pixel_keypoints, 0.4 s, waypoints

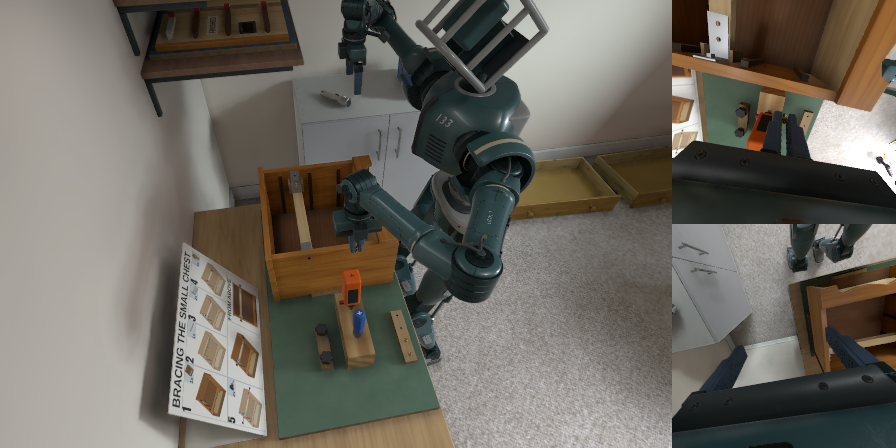R 53 -438 1242, 1 67 75, 18 73 -66, 110. L 51 58 1036, 1 67 74, 98 -14 11, 8. Base. Camera 1850, 0 -67 -75

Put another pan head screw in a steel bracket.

R517226499512269499521301499 L482462530487510527480511528 B500500500
